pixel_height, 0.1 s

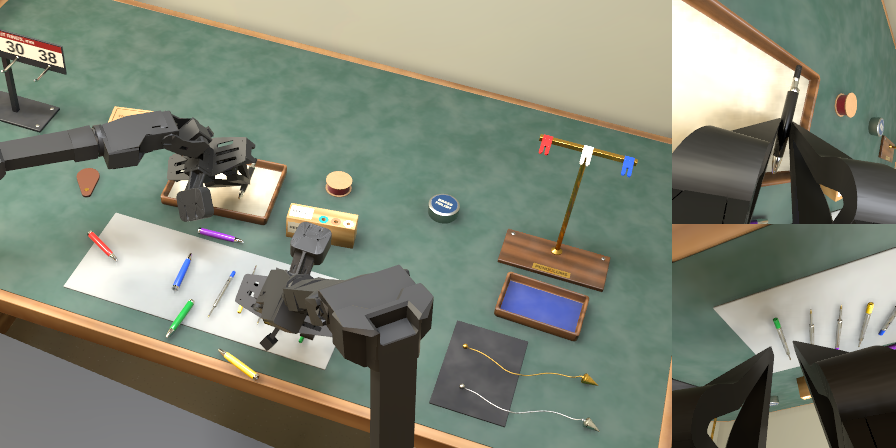R 20 1171 946, 17 86 48, -94 -2 35, 20. L -82 1185 1243, 54 78 31, 84 -50 -20, 9. Camera 1220, 4 72 70, 100 -6 0

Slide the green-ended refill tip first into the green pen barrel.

R301323039500501500501 L243184030498501500496
